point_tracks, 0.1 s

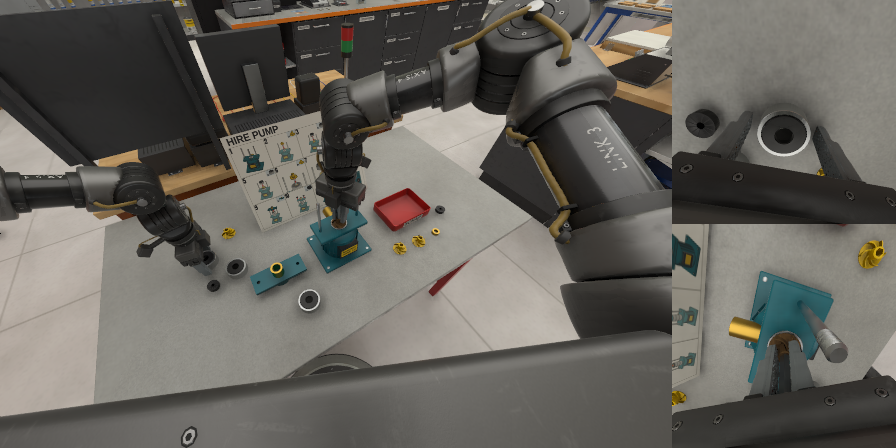R 10 -21 604, 0 61 79, 87 40 -30, 14. L -384 106 663, -1 61 80, -37 -74 56, 74. Base. Head -6 53. Camera 608, 0 -61 -79
0: (339.4, 181.5, 0.509)
1: (333.3, 212.7, 0.609)
2: (344.2, 217.5, 0.599)
10: (183.6, 236.1, 0.567)
11: (204.6, 246.0, 0.689)
12: (205.9, 272.5, 0.636)
base: (0.000, 0.000, 0.000)
head: (-0.111, 0.918)

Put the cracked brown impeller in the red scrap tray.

0: (339.5, 175.7, 0.495)
1: (334.3, 209.0, 0.595)
2: (343.2, 212.9, 0.587)
10: (180.1, 232.5, 0.555)
11: (202.1, 243.3, 0.676)
12: (203.3, 270.0, 0.624)
